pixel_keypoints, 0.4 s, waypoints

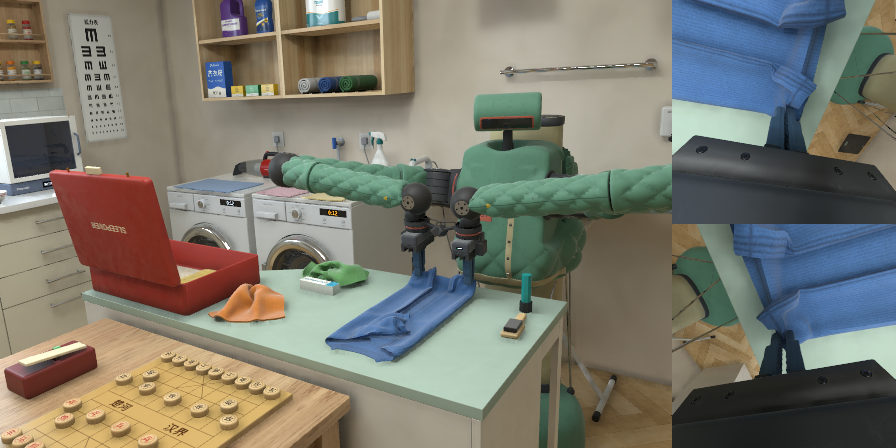R 234 130 1621, 9 95 29, -57 29 -77, 7. L 352 147 1534, 9 95 29, 57 -29 77, 3. Base. Camera 1375, -5 -97 -24

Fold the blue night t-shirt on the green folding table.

R574491478579550481576554485 L625501475631561482626568479 B500500500
